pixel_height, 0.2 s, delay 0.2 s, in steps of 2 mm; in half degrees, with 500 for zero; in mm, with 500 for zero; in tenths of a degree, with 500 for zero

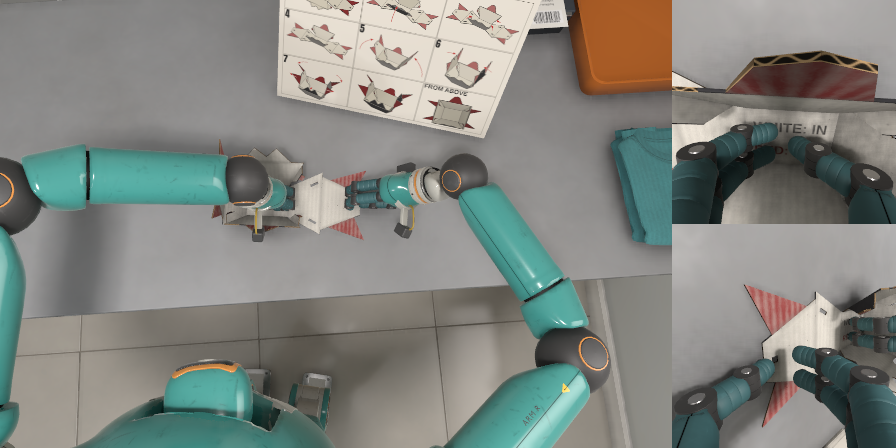R 44 927 243, -65 76 3, -76 -65 3, 15, tips 0 -17 146, 12 15 146, -12 15 146. L -125 935 247, 3 99 14, -100 2 4, 9, tips 0 12 143, 12 -13 143, -12 -15 146. Base. Camera 1772, 0 98 21, 100 0 0

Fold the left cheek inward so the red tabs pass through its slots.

R354197433499500488499t500500499i500500500m500500500 L267201413500500501507t500504502i500497503m500499500 B500500500
